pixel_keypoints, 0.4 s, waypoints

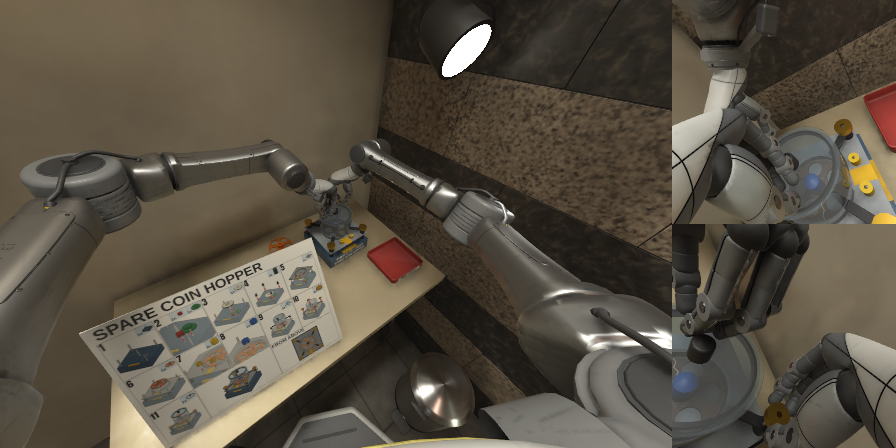R 11 -84 836, -1 72 70, -96 -20 20, 17, tips 16 32 134, 27 65 136, 6 65 135, -11 59 131. L -31 -34 725, 1 71 70, -60 57 -56, 5, tips 17 -42 133, 25 -62 135, 7 -64 135, -11 -64 131. Base. Head -10 44. Camera 648, 0 -72 -70

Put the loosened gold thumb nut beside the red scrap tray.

R520431503520473504514472501t502527490i496481492m500492497r500500500 L488443516484494505493484520t497516503i500496501m499498501r500501500 B500500500 E500501
